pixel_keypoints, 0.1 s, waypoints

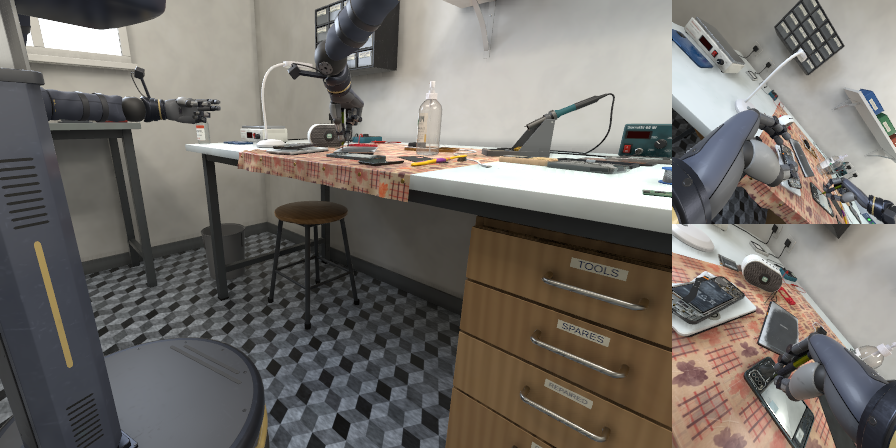R 18 -239 928, 5 90 44, 32 -43 84, 3, tips 15 38 124, 24 57 125, 6 54 125, -10 43 56, -22 42 51. L -383 -367 1047, 97 7 -23, -24 29 -93, 35, tips 15 -22 124, 24 -72 125, 6 -72 125, -10 -40 66, -22 -39 59. Base. Camera 856, 0 -96 -29

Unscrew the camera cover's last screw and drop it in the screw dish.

R507302502506372504507371498t501515494i498493497m500494497r500500500l500500500 L343322501372322506381322497t500499500i500500500m500500500r500500500l500500499 B500500500
